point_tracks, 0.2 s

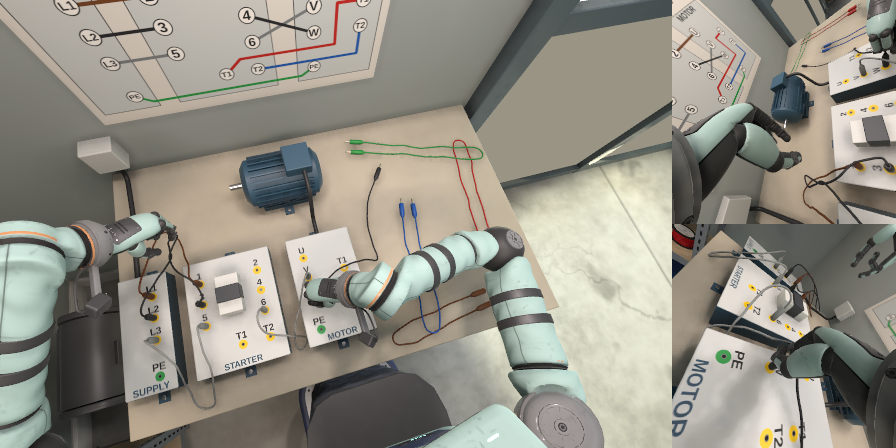R -33 153 679, -6 33 94, -97 -24 2, 0, tips 29 55 86, 17 35 53, 5 34 53. L -296 34 557, -6 33 94, -59 75 -30, 10, tips 13 -23 104, 13 -55 106, 6 -37 62. Base. Camera 781, 6 -33 -94
0: (320.3, 287.7, 0.566)
1: (323.7, 297.2, 0.679)
2: (314.4, 294.9, 0.679)
3: (0.029, 0.055, 0.086)
4: (0.017, 0.035, 0.053)
5: (0.005, 0.034, 0.053)
10: (123.9, 219.0, 0.444)
11: (155.9, 249.6, 0.552)
12: (169.1, 236.1, 0.561)
13: (0.013, -0.023, 0.104)
14: (0.013, -0.055, 0.106)
15: (0.006, -0.037, 0.062)
base: (0.000, 0.000, 0.000)

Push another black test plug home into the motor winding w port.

0: (320.1, 289.5, 0.576)
1: (323.7, 298.6, 0.689)
2: (314.5, 296.4, 0.689)
5: (0.005, 0.034, 0.054)
10: (123.9, 219.0, 0.444)
11: (155.9, 249.6, 0.552)
12: (169.2, 236.2, 0.561)
14: (0.013, -0.055, 0.105)
